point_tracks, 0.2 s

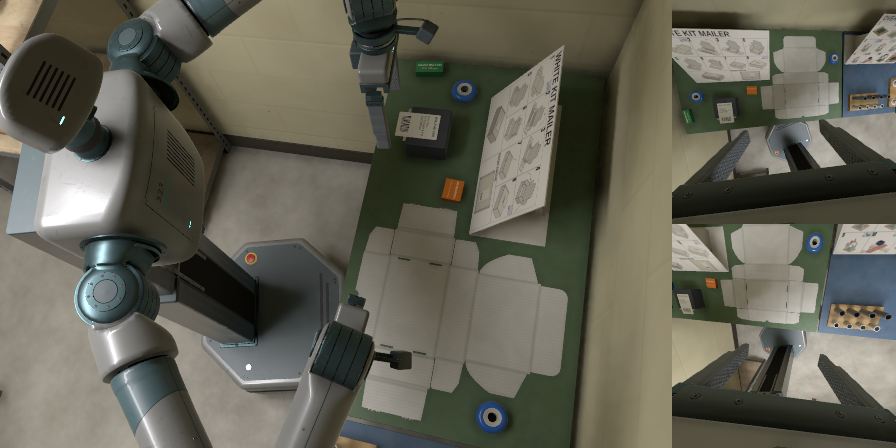R 11 207 1005, 1 15 99, -29 95 -14, 128. L 96 -204 1058, 19 51 84, -17 86 -48, 128. Camera 1483, -17 -35 -92
0: (341.3, 346.8, 0.886)
1: (353.5, 301.4, 1.015)
2: (328.7, 384.5, 0.994)
10: (379.6, 62.4, 0.957)
11: (382.2, 143.3, 1.022)
12: (392.7, 81.2, 1.094)

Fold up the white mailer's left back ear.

0: (360.4, 349.3, 0.919)
1: (375.6, 297.6, 1.039)
2: (327.3, 364.6, 1.038)
10: (386.5, 65.9, 0.997)
11: (384.0, 146.6, 1.045)
12: (406.4, 94.5, 1.127)
